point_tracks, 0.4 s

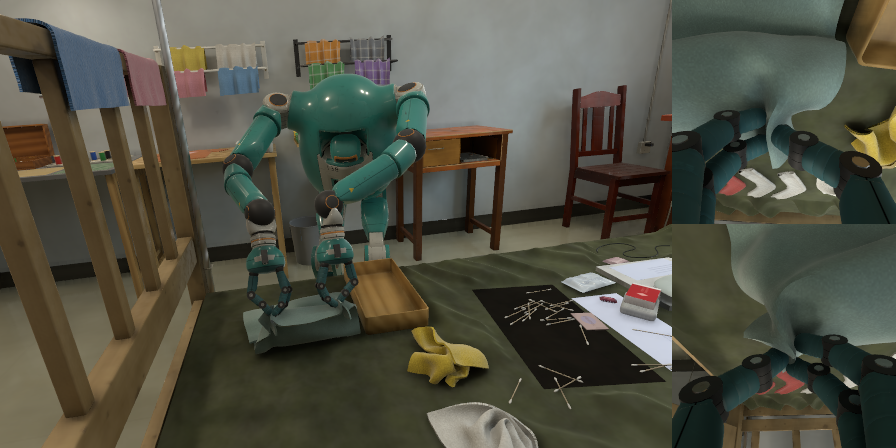R -150 197 870, 16 96 -25, 98 -12 17, 0, tips 0 -5 143, 12 16 144, -12 9 148. L 12 183 913, 13 99 -10, 98 -11 18, 1, tips 0 -1 140, 12 -21 146, -12 -17 146. Base. Camera 597, -6 -94 -32
0: (264.3, 257.6, 0.900)
1: (265.5, 309.3, 0.869)
2: (274.4, 307.9, 0.872)
3: (0.000, -0.005, 0.143)
4: (0.012, 0.016, 0.144)
5: (-0.012, 0.009, 0.148)
10: (333.6, 249.3, 0.925)
11: (344.1, 298.1, 0.915)
12: (335.7, 299.3, 0.911)
13: (0.000, -0.001, 0.140)
14: (0.012, -0.021, 0.146)
15: (-0.012, -0.017, 0.146)
base: (0.000, 0.000, 0.000)

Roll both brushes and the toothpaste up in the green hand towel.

0: (259.6, 231.3, 0.899)
1: (260.7, 282.5, 0.881)
2: (269.4, 281.3, 0.884)
3: (0.000, 0.018, 0.129)
4: (0.012, 0.001, 0.139)
5: (-0.012, -0.020, 0.133)
10: (330.0, 229.7, 0.929)
11: (339.7, 277.8, 0.927)
12: (331.8, 278.9, 0.923)
13: (0.000, -0.018, 0.130)
14: (0.012, -0.001, 0.138)
15: (-0.012, 0.005, 0.137)
